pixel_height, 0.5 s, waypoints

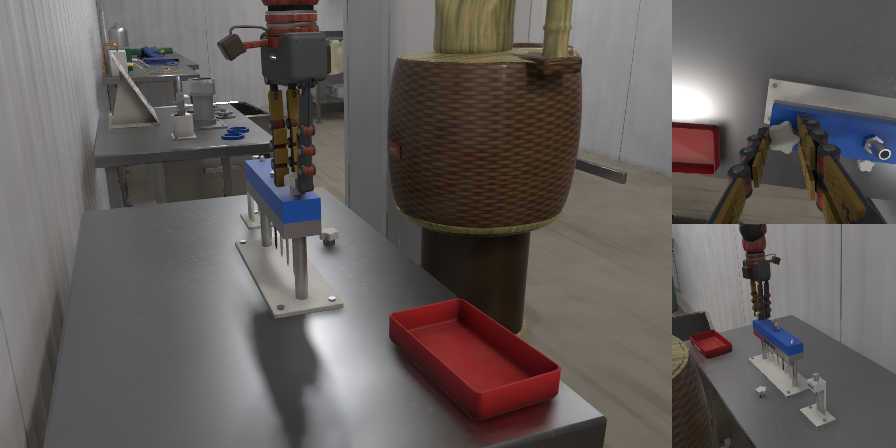R -54 200 802, 0 100 0, -50 0 87, 31. Camera 389, -1 32 95, 100 2 0

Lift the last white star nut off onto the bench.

R296172189500477500511
